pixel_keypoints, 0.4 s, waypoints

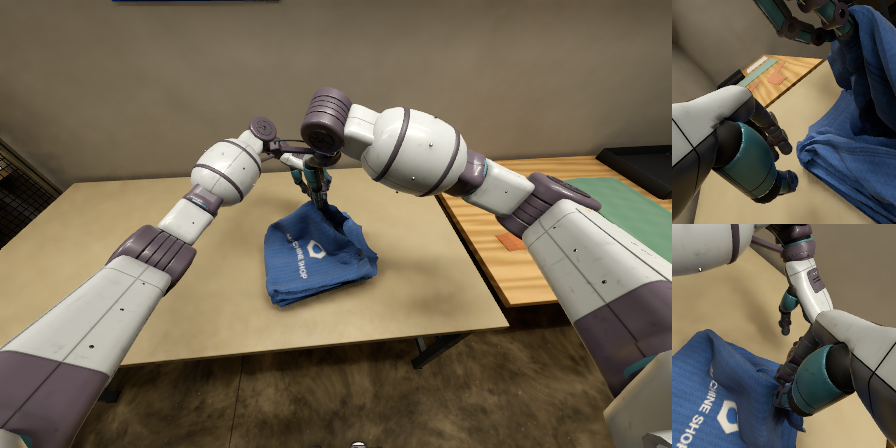R -50 -68 623, 4 80 59, -20 -57 79, 0, tips 21 44 154, 30 63 155, 4 64 155. L -72 -115 799, 24 68 70, -96 6 28, 24, tips 21 -36 153, 30 -80 155, 6 -80 155. Base. Head -5 48. Camera 672, 0 -67 -74

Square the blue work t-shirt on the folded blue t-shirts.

R478397514482463510482457510t504538483i498475488m503488494 L428399510437445508446443512t500500500i500500500m500500500 B500500500
